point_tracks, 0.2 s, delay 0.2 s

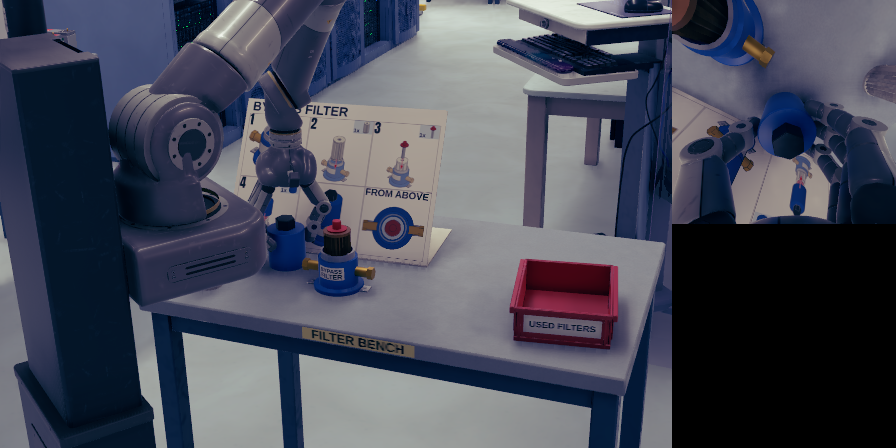R -92 17 1857, 0 93 36, -99 6 -14, 64, tips 0 -41 175, 30 34 177, 0 46 178, -30 34 177. Base. Camera 768, -3 -93 -37
0: (285.4, 172.1, 1.813)
1: (308.7, 230.8, 1.863)
2: (264.7, 233.4, 1.851)
3: (0.000, -0.041, 0.175)
4: (0.030, 0.034, 0.177)
5: (0.000, 0.046, 0.178)
6: (-0.030, 0.034, 0.177)
base: (0.000, 0.000, 0.000)

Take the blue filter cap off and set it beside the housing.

0: (285.3, 171.4, 1.813)
1: (309.7, 229.8, 1.864)
2: (263.3, 233.1, 1.849)
3: (0.000, -0.045, 0.175)
4: (0.030, 0.038, 0.177)
5: (0.000, 0.049, 0.178)
6: (-0.030, 0.038, 0.177)
